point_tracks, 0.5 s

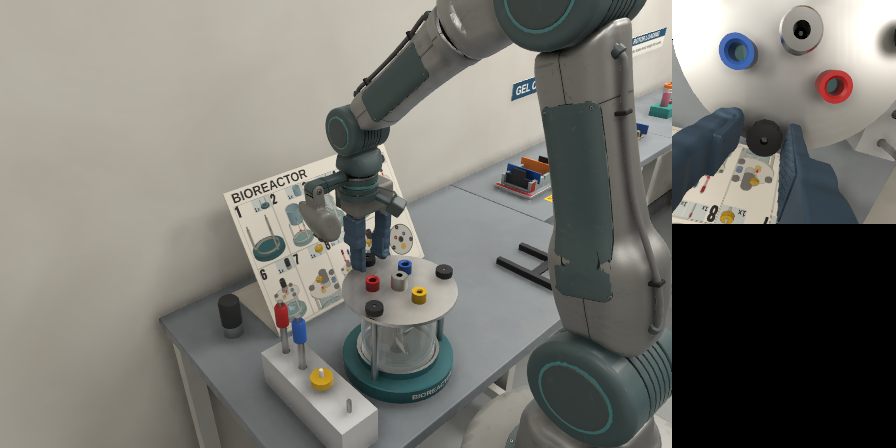R 43 67 916, 4 87 50, -78 34 -53, 36. Base. Camera 698, -4 -87 -49
0: (358.2, 200.5, 0.856)
1: (371.2, 254.7, 0.930)
2: (347.4, 266.7, 0.901)
base: (0.000, 0.000, 0.000)

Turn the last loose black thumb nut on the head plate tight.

0: (369.0, 201.4, 0.850)
1: (364.2, 253.7, 0.933)
2: (374.8, 270.6, 0.886)
